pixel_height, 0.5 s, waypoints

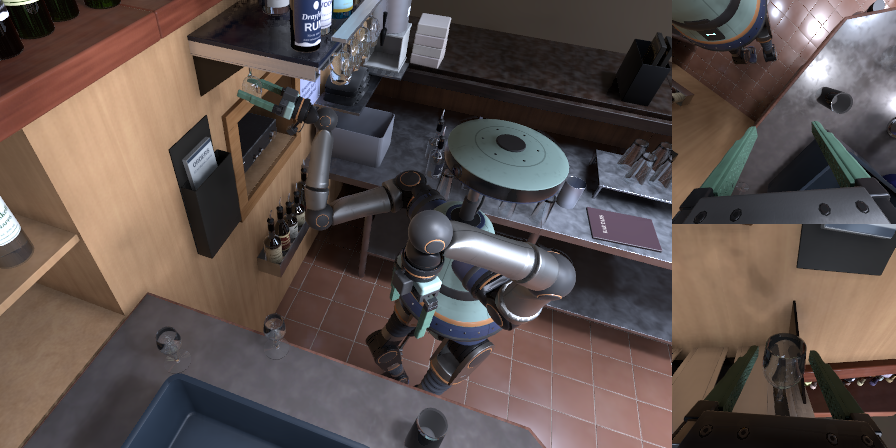R -214 599 1087, -94 -31 15, -16 0 -99, 74. L 167 719 466, 0 100 0, 43 0 -90, 80. Camera 1020, 3 72 70, 100 -4 0

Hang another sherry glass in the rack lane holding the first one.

R268104379507499500500
